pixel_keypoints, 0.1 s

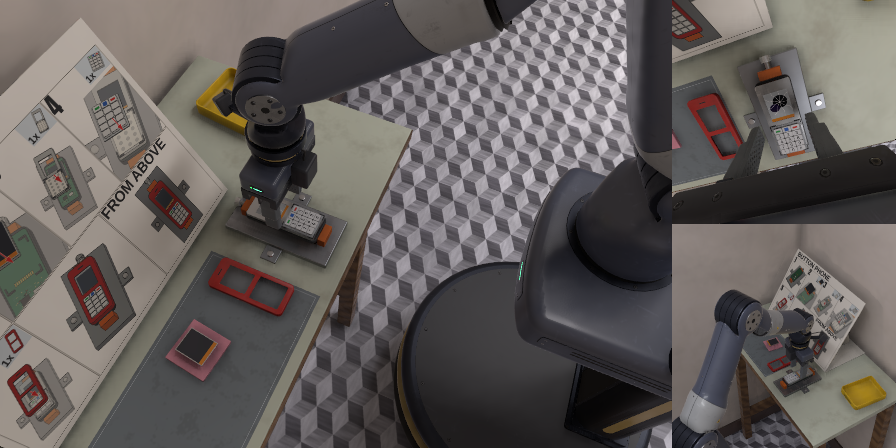R -71 -29 751, -2 51 86, 40 -78 47, 52. Base. Camera 698, 3 -51 -86

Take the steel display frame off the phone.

R441387502435499502459439502 B500500500
